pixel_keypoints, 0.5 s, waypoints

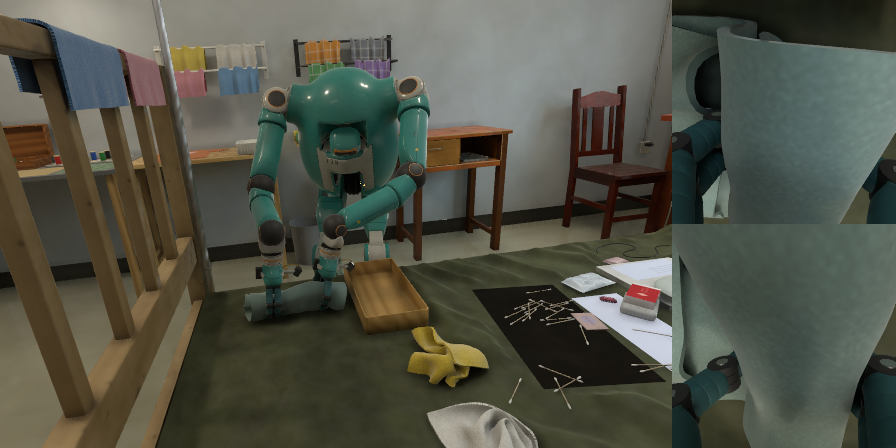R -184 246 1097, -4 95 30, 23 30 -93, 38, tips 0 -32 146, 12 22 147, -12 23 147. L -46 229 1122, -19 94 27, 23 31 -92, 44, tips 0 32 145, 12 -28 146, -12 -31 147. Base. Camera 597, -6 -94 -32

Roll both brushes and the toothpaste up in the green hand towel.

R434552486433604481435616488t500502500i500499500m500497499 L490542485485605489482593479t500500500i500503500m500507499
